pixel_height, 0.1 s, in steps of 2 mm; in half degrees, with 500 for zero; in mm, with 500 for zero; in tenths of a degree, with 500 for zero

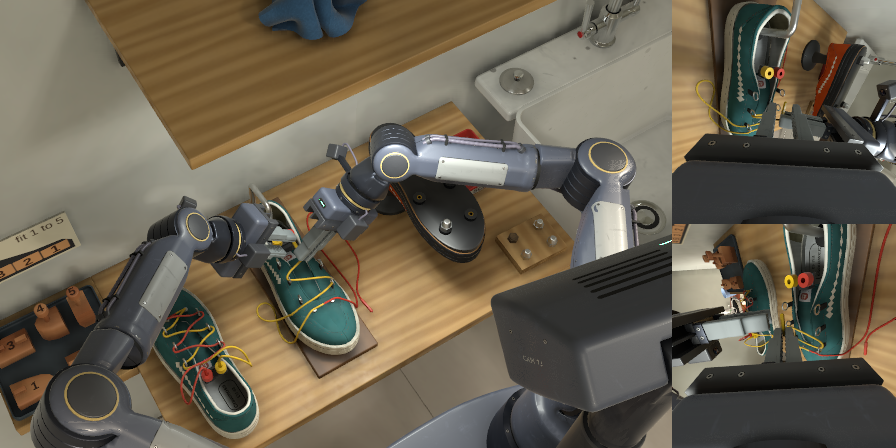R -43 1189 685, -60 72 -34, 64 69 34, 4. L -79 1177 694, 59 71 38, 54 -70 47, 22. Base. Camera 2135, 0 85 53, 100 -1 0

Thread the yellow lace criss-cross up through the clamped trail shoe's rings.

R301250472496520486496 L274244483482477491500 B500500500
